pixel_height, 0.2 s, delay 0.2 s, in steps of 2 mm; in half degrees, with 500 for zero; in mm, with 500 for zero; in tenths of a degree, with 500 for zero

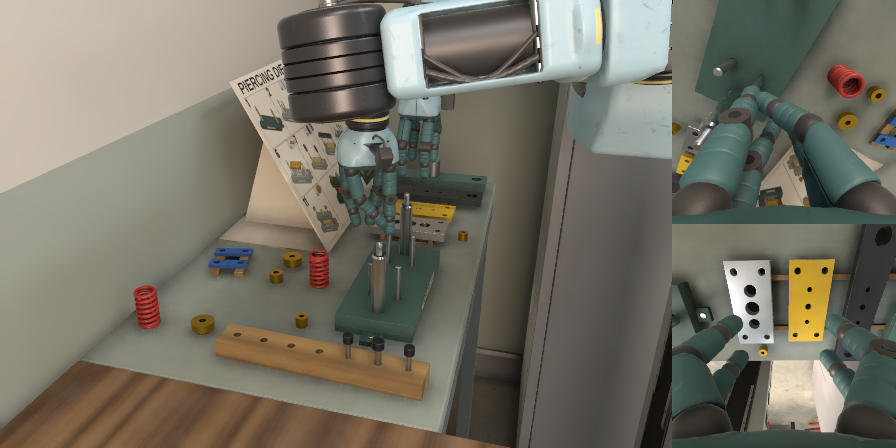R 136 338 1029, 0 100 0, 29 0 96, 69, tips 19 -43 131, 19 43 131, -19 43 131, -19 -43 131. L 41 361 849, 1 100 0, -97 0 -22, 0, tips 19 -18 127, 19 -29 141, -19 -10 139, -19 10 140. Base. Camera 1273, 0 40 92, 100 1 0

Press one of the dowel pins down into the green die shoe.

R417160468500500500501t500500499i500500500m500500500r500499500 L365219453500500500500t500487486i500524497m500500500r500501499 B500500500
